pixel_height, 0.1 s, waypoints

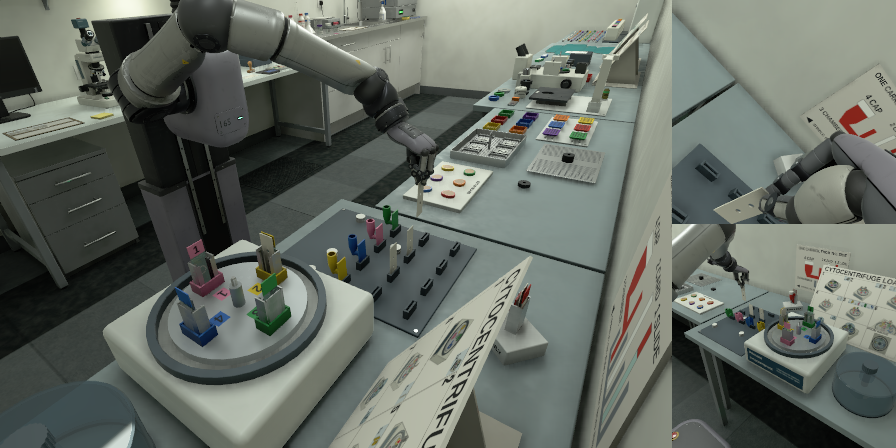R 150 325 679, 7 100 -5, 74 -9 -67, 0, tips 13 33 105, 14 42 105, 5 37 55, -9 35 49. Base. Camera 489, -3 52 85, 100 5 0

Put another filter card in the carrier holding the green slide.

R397168218501500501500t501507498i502493497m500500500r500500500 B500500500
